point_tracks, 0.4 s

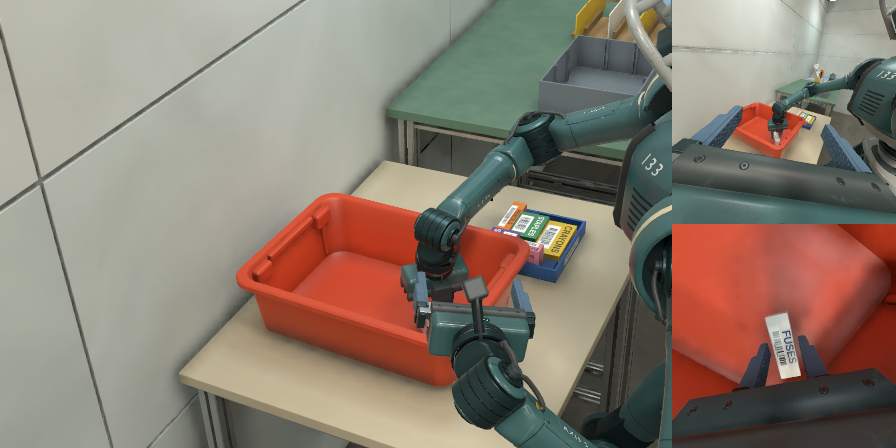R 175 165 1821, 3 75 66, 97 -19 17, 40. L 166 79 1255, 2 -48 87, 100 9 3, 110. Base. Camera 1193, -7 -84 -54
0: (434.0, 266.8, 1.741)
1: (416.0, 317.8, 1.815)
2: (447.3, 310.9, 1.826)
10: (478.3, 343.1, 1.150)
11: (519.5, 290.8, 1.257)
12: (416.2, 282.0, 1.253)
base: (0.000, 0.000, 0.000)

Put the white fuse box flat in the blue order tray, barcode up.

0: (433.9, 267.7, 1.742)
1: (422.6, 317.1, 1.819)
2: (440.4, 313.3, 1.824)
